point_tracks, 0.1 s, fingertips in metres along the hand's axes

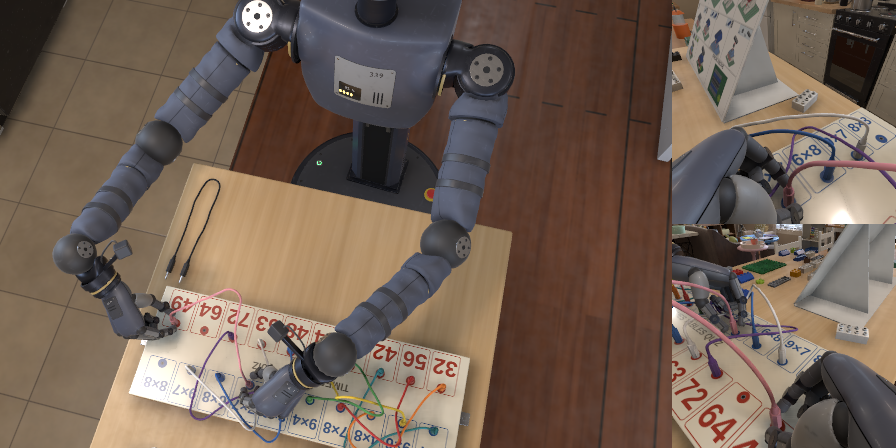R -322 187 1254, 59 22 78, 14 92 -37, 7, tips 15 31 124, 15 63 126, 6 43 72, -10 40 66, -21 39 59. L -161 299 1209, -50 3 87, 50 -81 31, 8, tips 15 -31 124, 15 -63 126, 7 -43 74, -10 -40 67, -21 -39 60. Base. Camera 1291, -1 -37 -93
0: (116.2, 312.6, 1.161)
1: (168.7, 312.8, 1.259)
2: (169.4, 326.2, 1.249)
3 thumb: (0.015, 0.031, 0.124)
4 index: (0.015, 0.063, 0.126)
5 middle: (0.006, 0.043, 0.072)
6 ring: (-0.010, 0.040, 0.066)
7 little: (-0.021, 0.039, 0.059)
10: (275.9, 395.9, 1.105)
11: (253.0, 376.4, 1.213)
12: (245.0, 389.5, 1.204)
13 thumb: (0.015, -0.031, 0.124)
14 index: (0.015, -0.063, 0.126)
15 middle: (0.007, -0.043, 0.074)
16 ring: (-0.010, -0.040, 0.067)
17 little: (-0.021, -0.039, 0.060)
base: (0.000, 0.000, 0.000)

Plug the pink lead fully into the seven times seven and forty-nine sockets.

0: (116.6, 313.0, 1.162)
1: (169.0, 313.4, 1.259)
2: (169.7, 326.4, 1.250)
3 thumb: (0.016, 0.032, 0.124)
4 index: (0.016, 0.062, 0.125)
5 middle: (0.006, 0.043, 0.074)
7 little: (-0.021, 0.039, 0.060)
10: (275.8, 396.5, 1.103)
11: (252.8, 376.9, 1.212)
12: (244.7, 390.2, 1.203)
13 thumb: (0.015, -0.030, 0.124)
14 index: (0.015, -0.064, 0.125)
15 middle: (0.006, -0.043, 0.074)
16 ring: (-0.011, -0.040, 0.067)
17 little: (-0.020, -0.039, 0.060)
